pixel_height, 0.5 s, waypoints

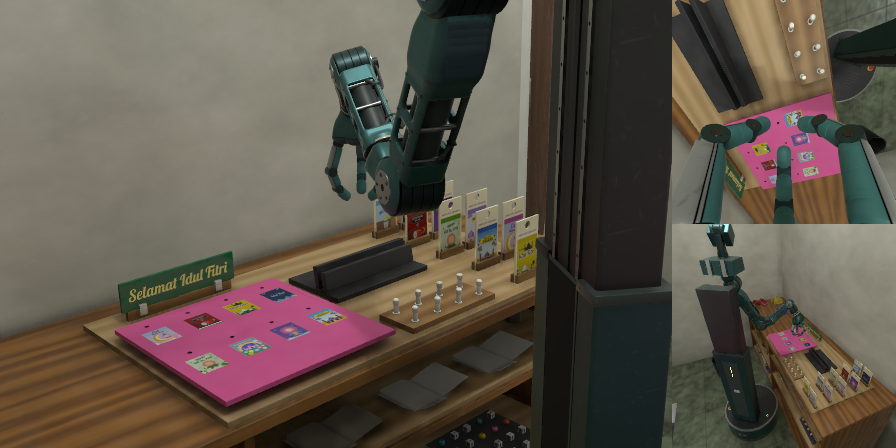R 28 418 1504, 0 100 -1, -12 -1 -99, 38, tips 0 -27 153, 24 14 152, -24 14 152. Base. Camera 676, -1 30 95, 100 4 0

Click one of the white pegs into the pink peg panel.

R358190258500500500501i500500500m500500500 B500500355
